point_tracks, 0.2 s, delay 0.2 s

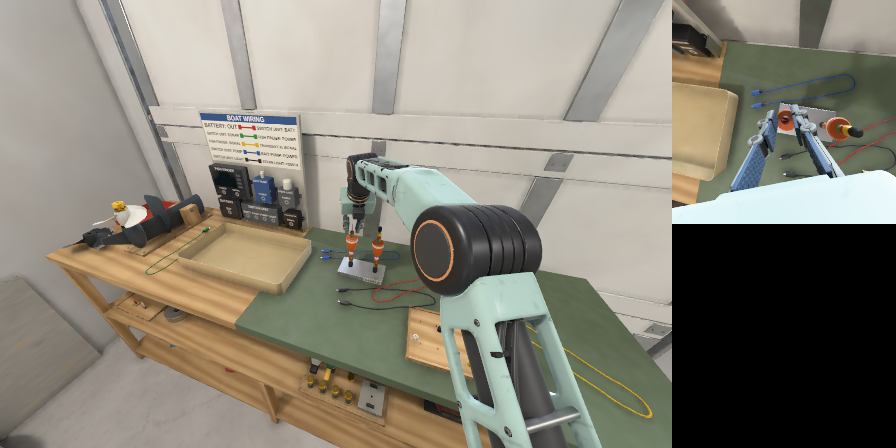R 57 13 778, -3 53 85, 100 -4 6, 25. Camera 616, 0 -85 -53
0: (354.9, 206.1, 0.676)
1: (344.9, 227.0, 0.777)
2: (357.8, 226.4, 0.779)

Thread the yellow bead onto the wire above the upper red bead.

0: (358.1, 210.0, 0.637)
1: (347.1, 231.4, 0.737)
2: (360.7, 230.8, 0.740)
